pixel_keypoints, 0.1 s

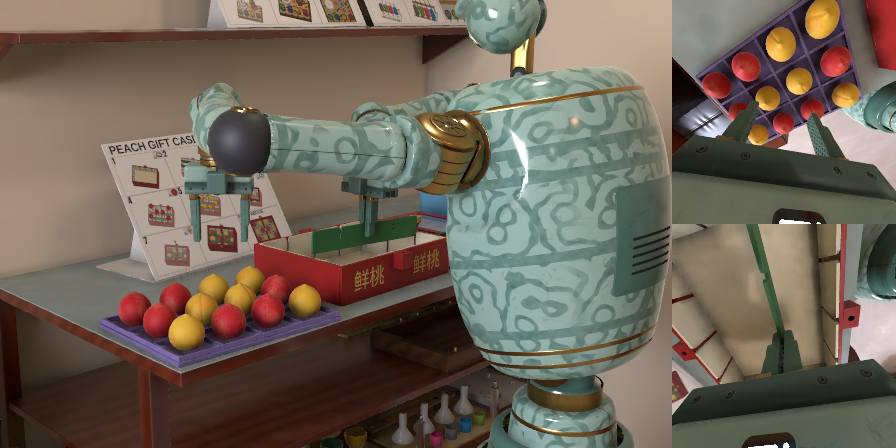R 63 13 1821, -4 98 19, 71 16 -68, 3. L -195 17 1549, -1 97 23, 100 1 1, 68. Base. Camera 523, 0 -97 -22

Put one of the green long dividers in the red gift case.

R532422499527510499533511502 L383409500 B500500500
